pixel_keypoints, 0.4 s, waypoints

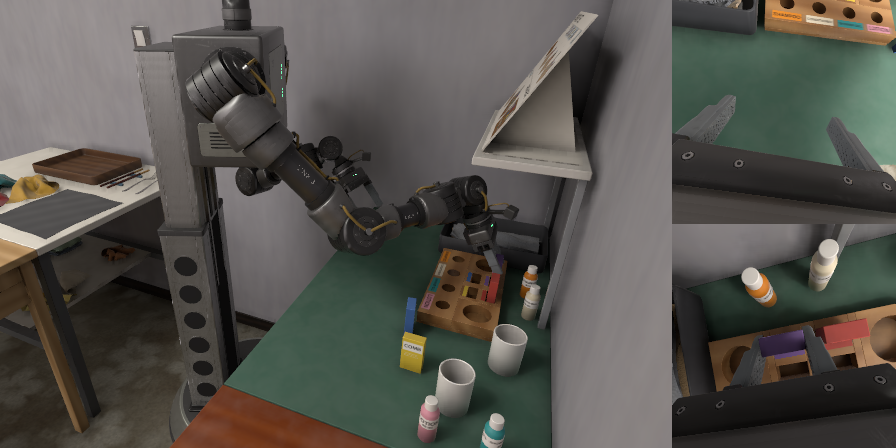R 404 102 1092, 45 86 23, -39 42 -82, 43. L 97 -43 1289, 54 84 2, -54 37 -75, 110. Base. Camera 668, 1 -89 -45

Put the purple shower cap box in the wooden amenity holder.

R642501503661555500659572506 L510426500
